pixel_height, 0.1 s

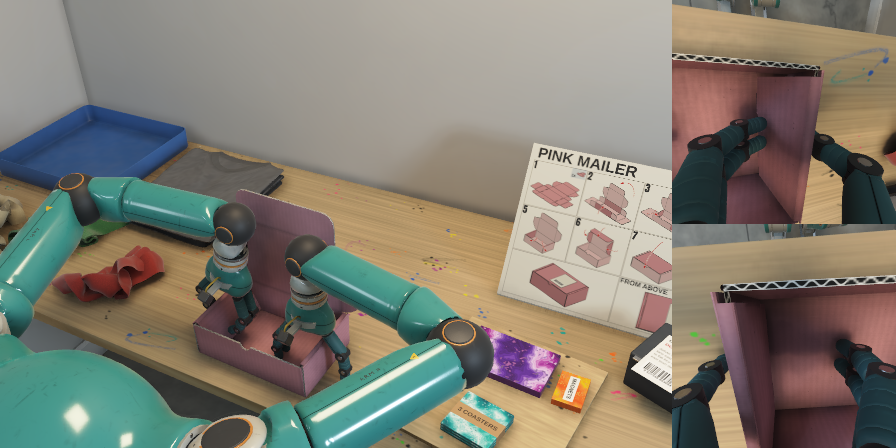R -80 938 926, -2 100 1, -86 -3 50, 113, tips 0 -65 145, 12 64 147, -12 64 147. L -245 912 1023, -21 97 12, -84 -24 49, 38, tips 0 28 145, 12 -27 146, -12 -27 147. Base. Camera 954, -2 57 82, 100 4 0

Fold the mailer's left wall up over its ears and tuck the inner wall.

R312365005498500497499t500500500i500500501m500499501 L224316040499500499495t500495500i500500500m500500500
